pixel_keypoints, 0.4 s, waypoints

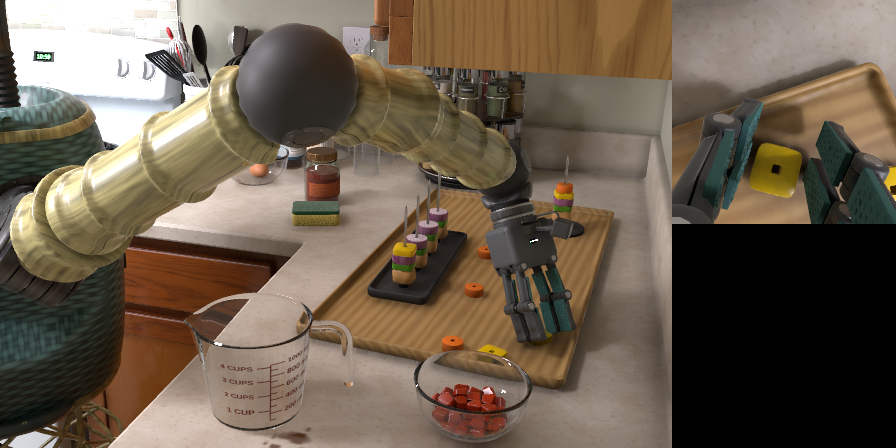R 295 142 1141, 25 96 -9, -86 18 -48, 43. Base. Camera 1490, 0 -93 -36

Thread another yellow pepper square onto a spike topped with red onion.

R682526501717641498692654503 B500500500
